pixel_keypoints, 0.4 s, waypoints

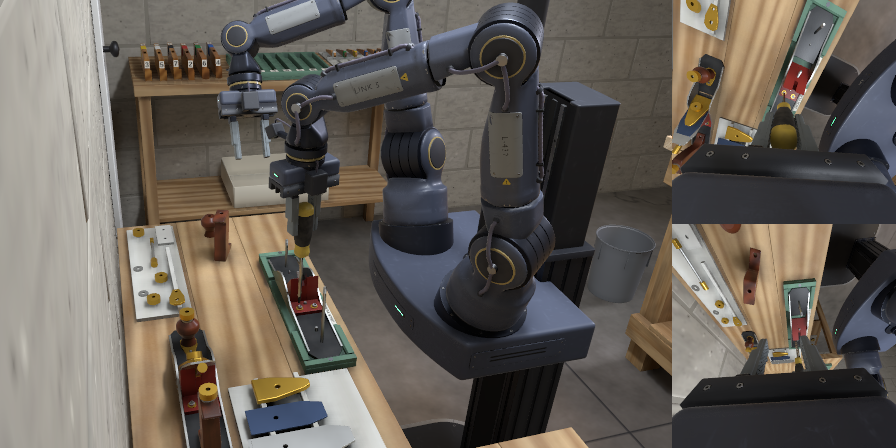R -167 -142 1351, 11 99 -1, 95 -10 29, 46. L -58 2 1168, -6 88 48, 82 -23 53, 29. Base. Camera 1612, 6 -88 -47

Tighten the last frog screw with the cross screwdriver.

R410303500 L469404500466497496465505503 B500500500
